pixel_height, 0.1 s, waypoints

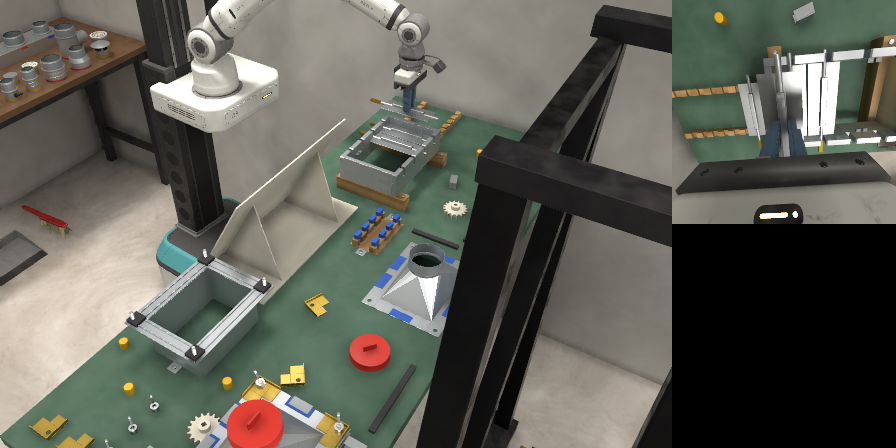R 198 879 1572, 1 100 0, -53 0 -84, 11. Base. Camera 1051, -1 64 77, 100 1 0

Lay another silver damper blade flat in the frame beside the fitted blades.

R397113182500501500489
